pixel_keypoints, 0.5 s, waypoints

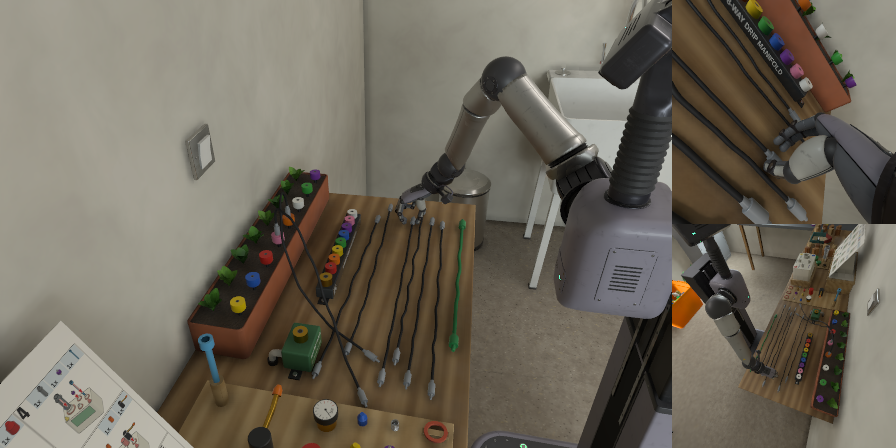R 209 -12 1426, 5 82 58, -97 -9 22, 22, tips 13 22 105, 20 56 105, 6 56 105, -8 34 56. Base. Camera 808, -5 -83 -56

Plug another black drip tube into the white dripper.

R576439501580495502568493501t500507500i500496500m500495500r500500500 B500500500
